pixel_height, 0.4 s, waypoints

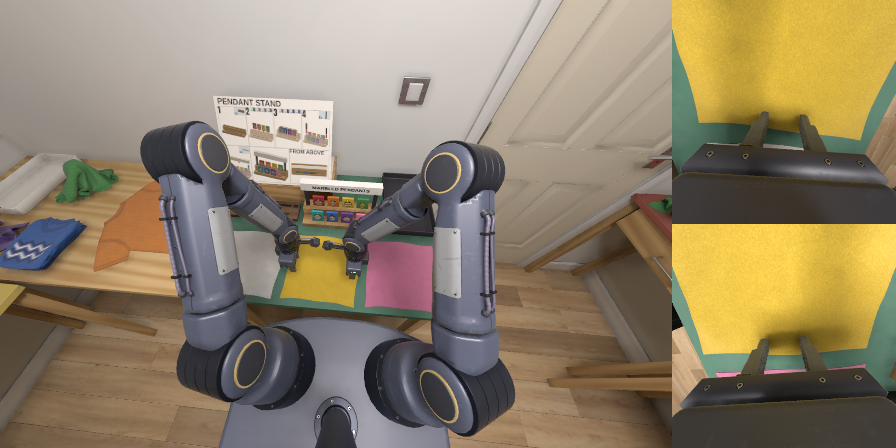R 58 742 323, 0 100 0, 9 0 100, 45. L -149 744 349, 0 100 0, -9 0 -100, 44. Base. Head 5 55. Camera 759, 0 82 57, 100 0 0

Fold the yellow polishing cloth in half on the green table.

R351269012 L294262011500500500500 B500500500 E500500
